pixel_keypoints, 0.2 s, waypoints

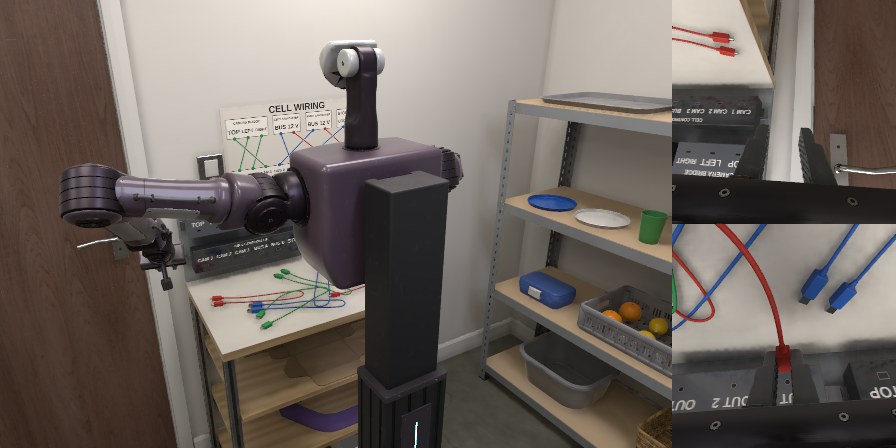R 0 64 1759, -23 62 75, -88 19 -44, 12. L -470 118 1324, -21 34 92, -96 12 -27, 29. Base. Camera 792, -2 -93 -36

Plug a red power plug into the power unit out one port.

R503493513498522511493524514 L326544500322563500340560500 B500500500
